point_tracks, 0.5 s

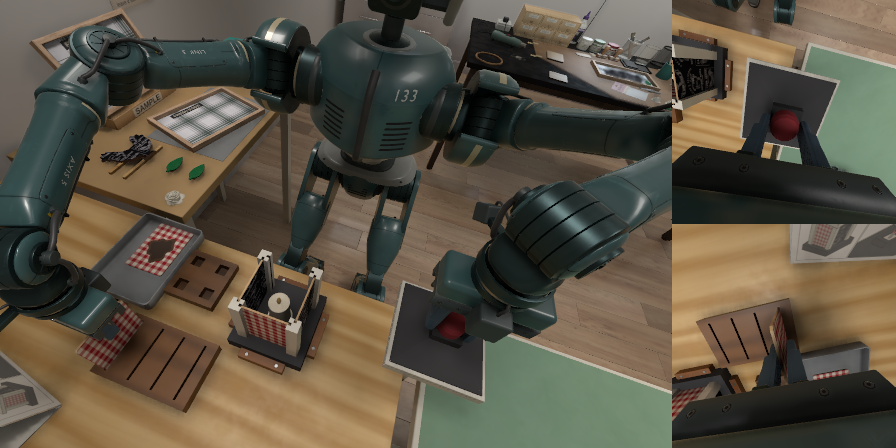R -361 164 474, -12 62 78, -94 -31 11, 9. L 152 134 400, -12 62 77, 94 32 -11, 39. Base. Camera 610, 11 -62 -78
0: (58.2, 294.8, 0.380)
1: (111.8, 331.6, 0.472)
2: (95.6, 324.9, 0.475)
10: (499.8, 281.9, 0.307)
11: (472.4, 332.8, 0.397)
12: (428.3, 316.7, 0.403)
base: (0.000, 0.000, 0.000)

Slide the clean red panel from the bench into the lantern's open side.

0: (54.7, 292.4, 0.375)
1: (107.0, 329.0, 0.467)
2: (95.9, 324.5, 0.469)
10: (499.9, 281.5, 0.306)
11: (468.9, 331.2, 0.397)
12: (432.1, 317.8, 0.402)
